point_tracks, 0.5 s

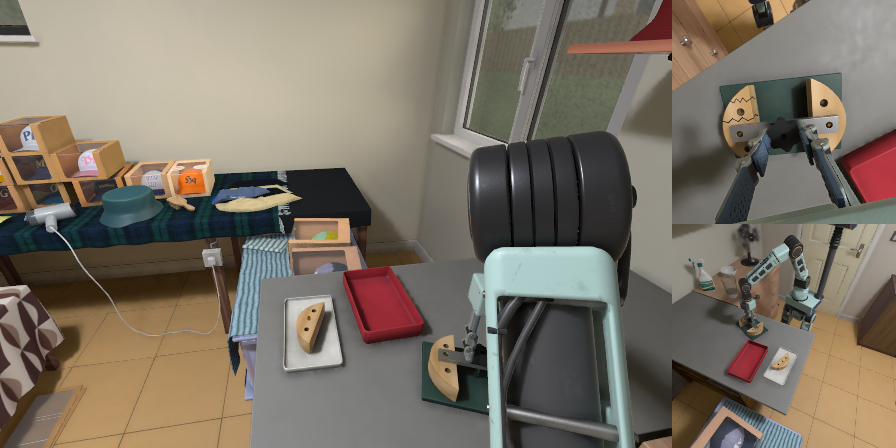R 312 271 673, 0 89 46, -100 -4 8, 42. Base. Camera 1603, 0 -89 -46
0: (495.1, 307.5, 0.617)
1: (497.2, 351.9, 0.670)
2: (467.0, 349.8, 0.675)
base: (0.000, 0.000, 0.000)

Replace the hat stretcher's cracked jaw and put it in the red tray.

0: (495.1, 307.6, 0.617)
1: (489.7, 345.5, 0.685)
2: (474.4, 356.4, 0.660)
